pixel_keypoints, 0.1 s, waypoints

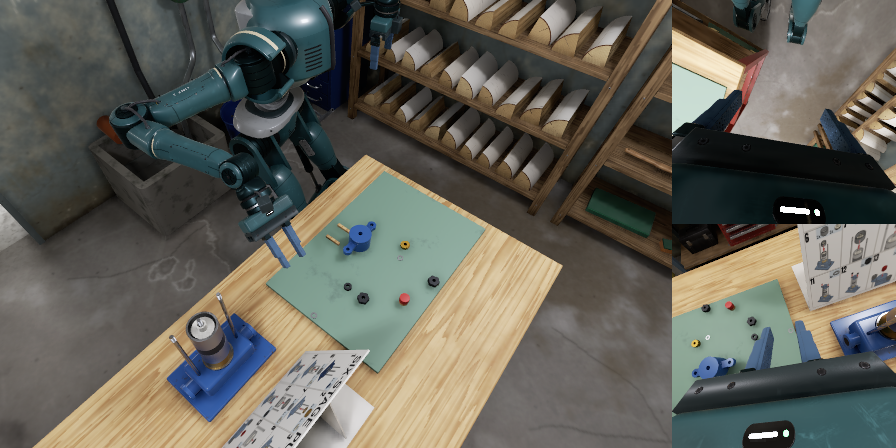R -92 69 881, 49 85 21, -73 53 -44, 32. L 132 -496 1220, -2 61 79, 41 -72 56, 110. Base. Camera 937, 2 -61 -79

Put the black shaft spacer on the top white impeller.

R475490574508551566490569570 L549185500 B500500500
